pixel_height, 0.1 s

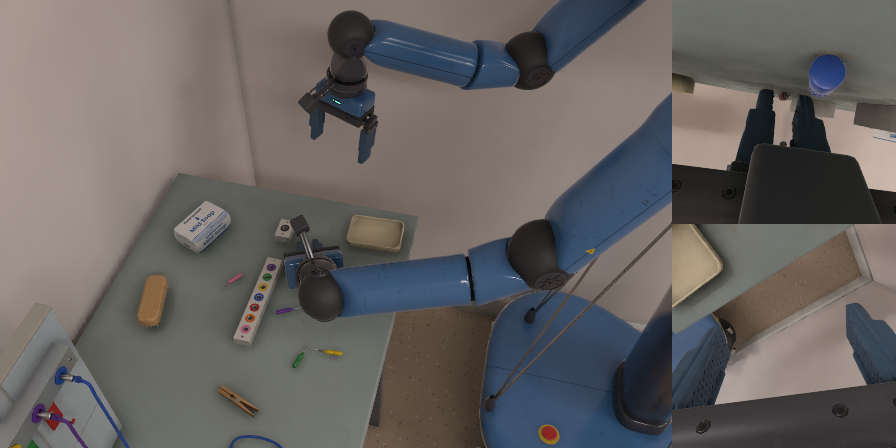R -9 821 921, -9 100 -2, -82 -7 57, 94. L -69 936 764, -15 54 83, -98 0 -18, 18. Camera 955, -2 75 66, 100 2 0

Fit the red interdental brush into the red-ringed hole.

R339142133 L307249017500500500488
